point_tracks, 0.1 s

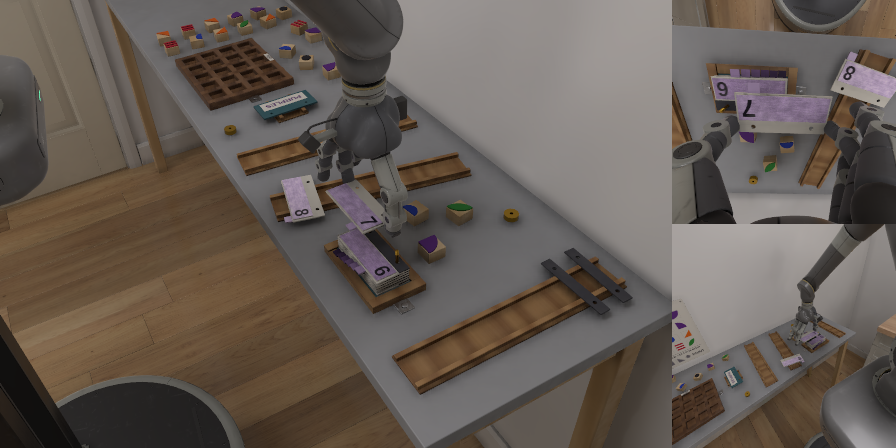R 50 -43 996, 6 74 67, -47 -57 68, 114, tips 0 -72 176, 30 94 176, 0 65 178, -30 102 174. Camera 723, -7 -75 -66
0: (364.8, 129.1, 0.916)
1: (390.2, 219.5, 0.950)
2: (346.6, 172.4, 1.041)
3: (0.000, -0.072, 0.176)
4: (0.030, 0.094, 0.176)
5: (0.000, 0.065, 0.178)
6: (-0.030, 0.102, 0.174)

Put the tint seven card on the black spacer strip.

0: (375.2, 148.0, 0.890)
1: (398.7, 236.8, 0.930)
2: (356.9, 192.8, 1.010)
3: (0.000, -0.053, 0.177)
4: (0.030, 0.095, 0.176)
5: (0.000, 0.036, 0.177)
6: (-0.030, 0.108, 0.170)
